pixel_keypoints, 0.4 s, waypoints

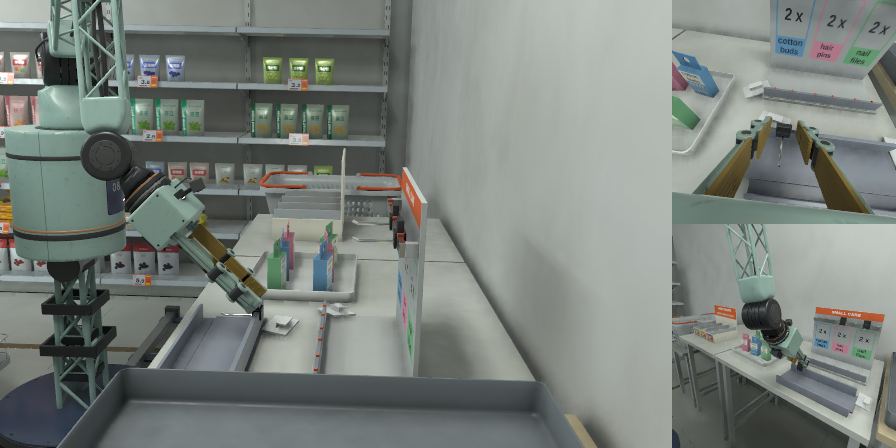R -157 124 1147, 69 71 15, -3 23 -97, 50. Base. Camera 458, 2 -97 -22

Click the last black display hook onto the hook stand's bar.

R364532500414596487411606513
